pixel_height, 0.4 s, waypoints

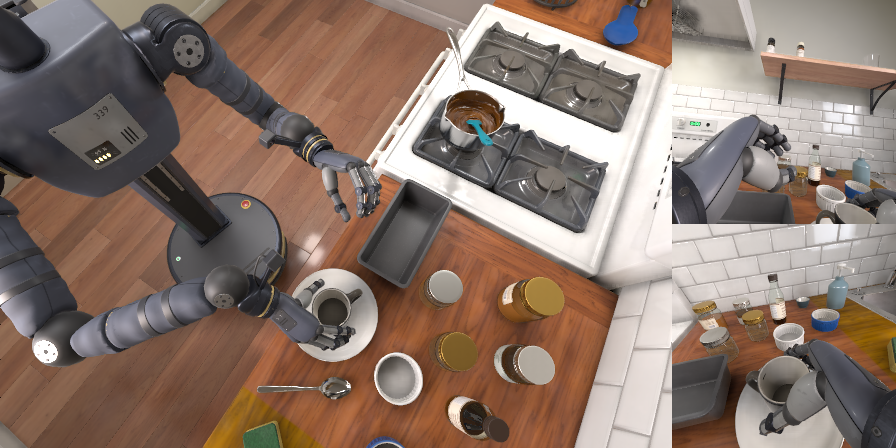R -15 673 89, 60 73 33, 51 -3 -86, 96, tips 15 -11 123, 22 105 124, 4 105 125, -13 102 122, -27 99 105. L 24 540 244, 24 35 -91, -73 68 7, 23, tips 15 -28 124, 21 -66 125, 4 -66 125, -13 -66 121, -28 -68 109. Camera 754, -1 93 38, 100 2 0

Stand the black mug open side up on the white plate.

R331308085500500500500t500500500i499499501m500498500r500502500l499503498 L353212214501499499501t500500500i500500501m500501500r500500500l500500500
